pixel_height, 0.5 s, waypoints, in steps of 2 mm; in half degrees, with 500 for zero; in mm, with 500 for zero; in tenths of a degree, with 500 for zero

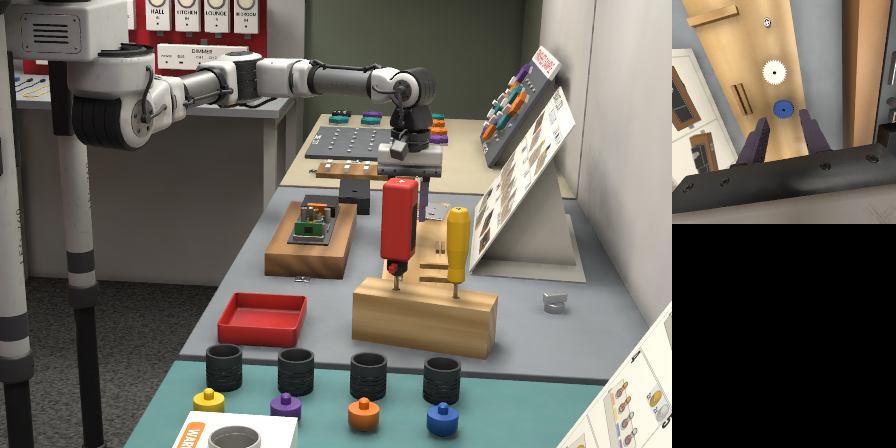R 138 473 1678, 0 100 1, -100 0 8, 41. Base. Camera 1405, 1 28 96, 100 -2 0

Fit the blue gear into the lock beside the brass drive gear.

R407220459500501499503 B500500500
